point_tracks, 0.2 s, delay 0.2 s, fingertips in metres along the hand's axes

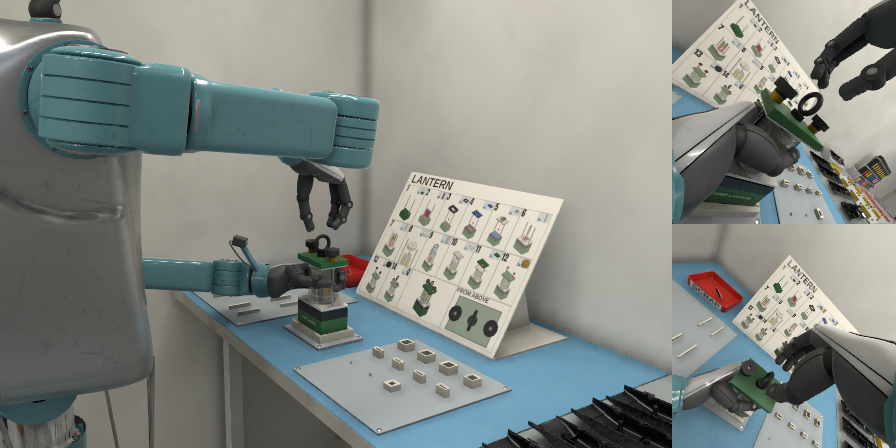R -25 -3 1179, -1 98 21, 85 -11 52, 32, tips 15 23 125, 24 70 125, 6 70 126. L -7 109 1173, 60 18 -78, -80 14 -58, 8, tips 21 -37 122, 24 -66 124, 7 -54 122. Base. Camera 455, 1 -98 -21
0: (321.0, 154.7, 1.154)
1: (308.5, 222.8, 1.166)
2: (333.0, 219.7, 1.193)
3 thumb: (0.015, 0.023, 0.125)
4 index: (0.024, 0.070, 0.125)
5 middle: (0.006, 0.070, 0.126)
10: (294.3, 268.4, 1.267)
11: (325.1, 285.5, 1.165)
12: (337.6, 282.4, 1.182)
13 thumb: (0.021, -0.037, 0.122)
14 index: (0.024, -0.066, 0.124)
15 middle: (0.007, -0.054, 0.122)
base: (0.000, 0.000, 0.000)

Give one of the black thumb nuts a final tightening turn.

0: (331.5, 160.0, 1.128)
1: (321.5, 230.4, 1.133)
2: (340.3, 225.7, 1.172)
5 middle: (0.006, 0.071, 0.125)
10: (293.2, 274.6, 1.269)
11: (325.6, 291.0, 1.170)
12: (334.5, 288.9, 1.181)
13 thumb: (0.019, -0.061, 0.111)
14 index: (0.022, -0.055, 0.121)
15 middle: (0.006, -0.044, 0.118)
